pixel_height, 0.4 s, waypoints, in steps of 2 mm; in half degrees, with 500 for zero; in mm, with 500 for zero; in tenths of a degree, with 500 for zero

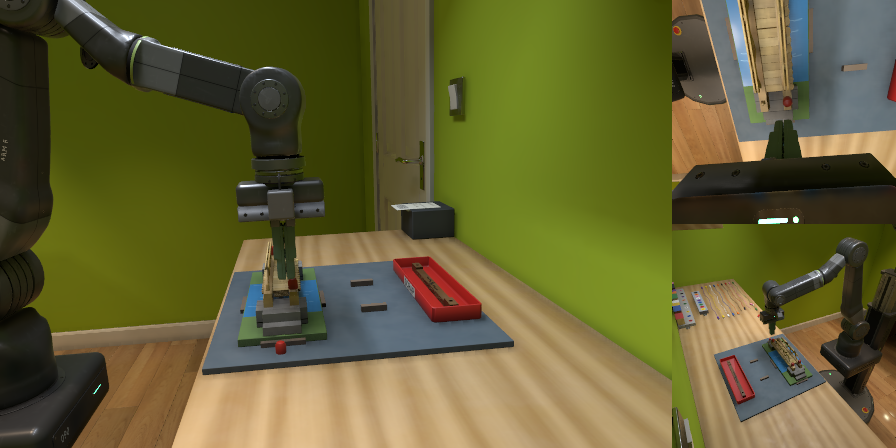R -76 193 631, 0 100 0, 99 0 11, 0. Base. Camera 1148, -1 21 98, 100 4 0

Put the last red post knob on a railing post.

R278311457500500500525 B500500500
